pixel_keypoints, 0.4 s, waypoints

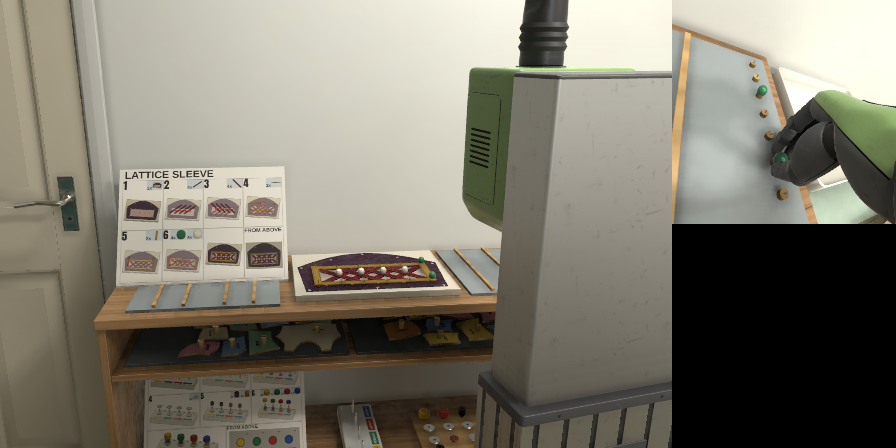R 545 105 1521, 3 95 30, 49 -28 83, 9, tips 15 34 125, 24 57 126, 6 59 125, -10 41 61. Base. Camera 548, 0 -96 -27

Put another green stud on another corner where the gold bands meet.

R715479499710548501712544497t501505498i499496499m500499500r500500500 B500500500
